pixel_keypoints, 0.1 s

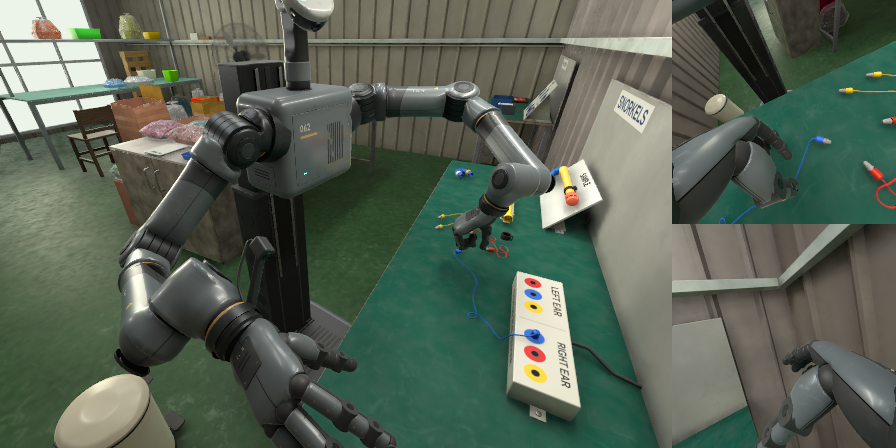R 23 180 317, 86 46 24, 16 20 -97, 96, tips 17 -13 122, 29 106 123, 6 107 125, -18 107 121. L 368 58 831, 37 78 51, 88 -12 -46, 14, tips 17 -25 123, 25 -67 125, 6 -43 75, -13 -40 67. Base. Camera 559, 0 -86 -51

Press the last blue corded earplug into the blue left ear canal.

R414698500 L623477522639526523623526532t500500500i500500500m500500500r500500500 B500500500
